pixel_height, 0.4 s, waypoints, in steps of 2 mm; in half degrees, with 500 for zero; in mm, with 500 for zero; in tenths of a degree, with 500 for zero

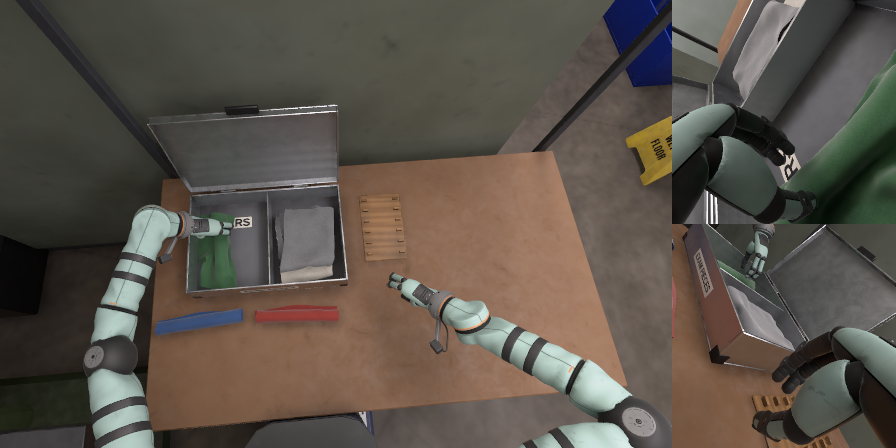R 154 929 172, -26 94 22, -71 -34 61, 28, tips 13 19 104, 18 60 105, 3 59 105. L -315 983 336, -3 98 20, -99 0 -16, 36, tips 13 -15 104, 18 -64 105, 3 -64 105. Base. Camera 1891, 0 94 35, 100 0 0

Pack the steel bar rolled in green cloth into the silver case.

R397289481500501500499t500500500i500501500m500500500 L216234454497501500488t500494500i500507500m500507500 B500501500
